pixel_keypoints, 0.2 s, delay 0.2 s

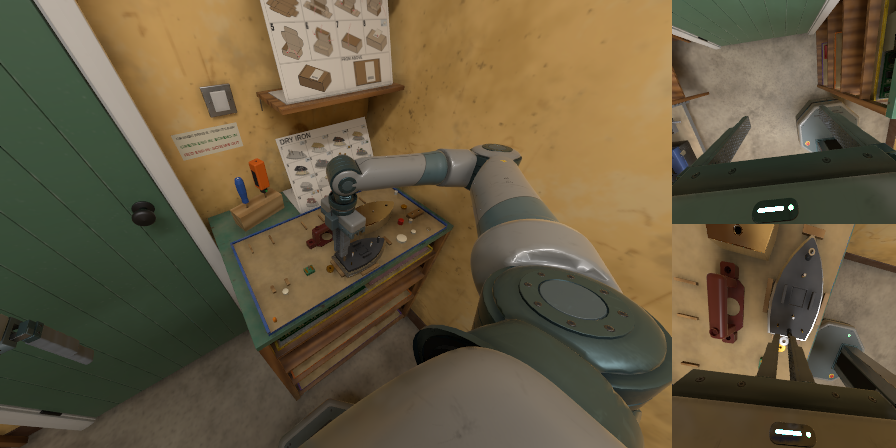R 14 78 676, -1 71 70, 62 56 -55, 16. L -534 278 398, 0 71 70, 83 -39 40, 128. Base. Head -34 44. Camera 621, 0 -71 -70

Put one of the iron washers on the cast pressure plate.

R519490525514528518519536525 L131703501253692501144776501 B500500500
